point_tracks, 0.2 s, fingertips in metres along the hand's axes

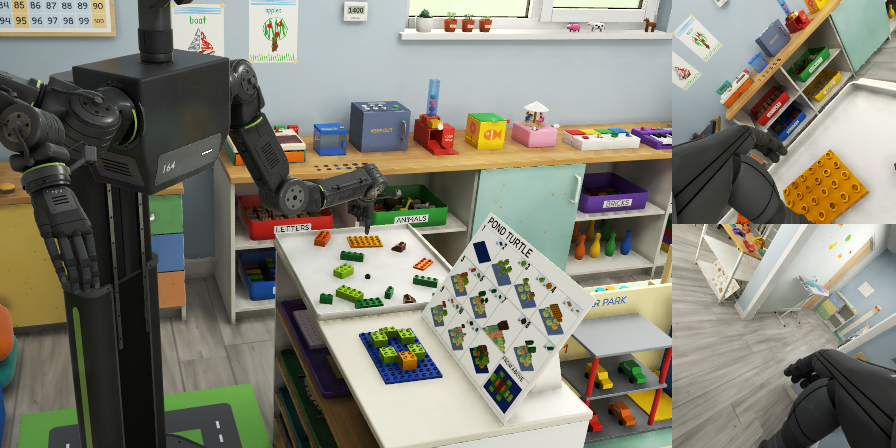R -363 63 1035, -6 91 40, 63 34 -70, 81, tips 13 -10 103, 18 89 104, 3 90 105, -11 90 102, -24 88 86. L 80 1 2125, -5 91 42, 17 42 -89, 72, tips 13 3 104, 20 -81 105, 5 -82 105, -8 -34 55, -18 -33 50. Base. Camera 910, 5 -92 -40
0: (69.1, 187.8, 0.987)
1: (63.5, 254.2, 1.070)
2: (90.9, 281.9, 0.999)
3 thumb: (0.013, -0.010, 0.103)
4 index: (0.018, 0.089, 0.104)
5 middle: (0.003, 0.090, 0.105)
6 ring: (-0.011, 0.090, 0.102)
7 little: (-0.024, 0.088, 0.086)
10: (365.7, 184.7, 2.075)
11: (366.2, 230.2, 2.084)
12: (359.7, 216.7, 2.166)
13 thumb: (0.013, 0.003, 0.104)
14 index: (0.020, -0.081, 0.105)
15 middle: (0.005, -0.082, 0.105)
16 ring: (-0.008, -0.034, 0.055)
17 little: (-0.018, -0.033, 0.050)
base: (0.000, 0.000, 0.000)

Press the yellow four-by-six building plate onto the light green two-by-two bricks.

0: (68.8, 187.9, 0.986)
1: (63.2, 254.3, 1.070)
2: (90.6, 282.0, 0.999)
10: (365.9, 184.7, 2.075)
11: (366.3, 230.2, 2.084)
12: (359.6, 216.7, 2.166)
13 thumb: (0.013, 0.003, 0.105)
14 index: (0.020, -0.082, 0.105)
17 little: (-0.017, -0.033, 0.050)
